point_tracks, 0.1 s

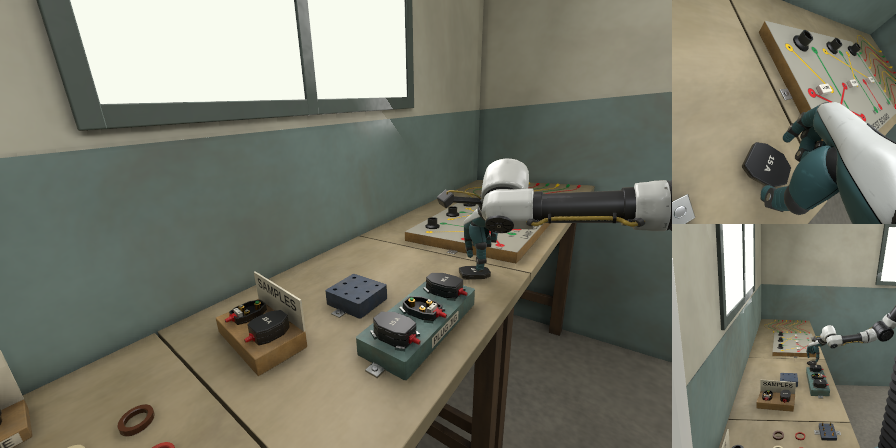R 322 80 749, 9 95 30, 10 -30 95, 39, tips 15 10 124, 14 84 125, 6 43 74, -10 40 66, -22 40 58. Base. Camera 375, -9 -95 -30
0: (475.8, 207.7, 0.713)
1: (477.8, 263.0, 0.721)
2: (469.9, 252.7, 0.777)
3: (0.015, 0.010, 0.124)
4: (0.014, 0.084, 0.125)
5: (0.006, 0.043, 0.074)
6: (-0.010, 0.040, 0.066)
7: (-0.022, 0.040, 0.058)
base: (0.000, 0.000, 0.000)

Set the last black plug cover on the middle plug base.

0: (475.9, 208.5, 0.714)
1: (478.2, 263.7, 0.722)
2: (470.2, 253.3, 0.778)
7: (-0.021, 0.039, 0.060)
